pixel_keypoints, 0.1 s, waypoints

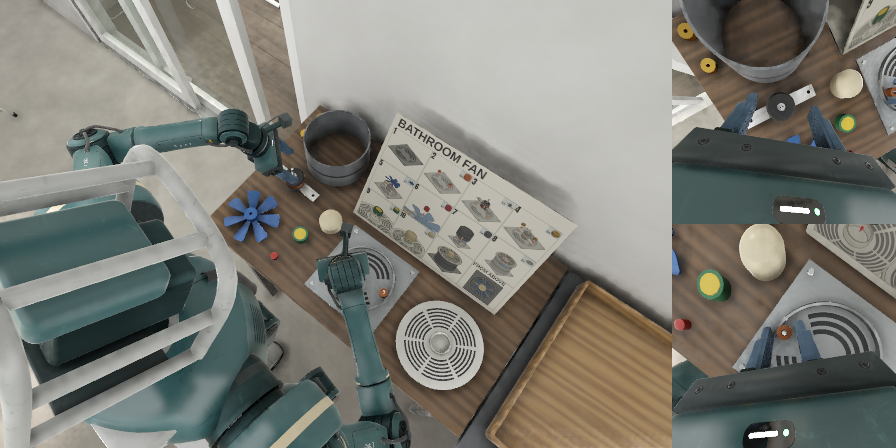R 11 86 1071, -4 -7 100, 99 -17 3, 32. L -112 -146 1093, 48 26 84, 17 91 -38, 71. Base. Camera 1051, -4 -38 -92

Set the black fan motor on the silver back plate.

R508563484494553485515548486 L425386514457438512452392512 B500500500
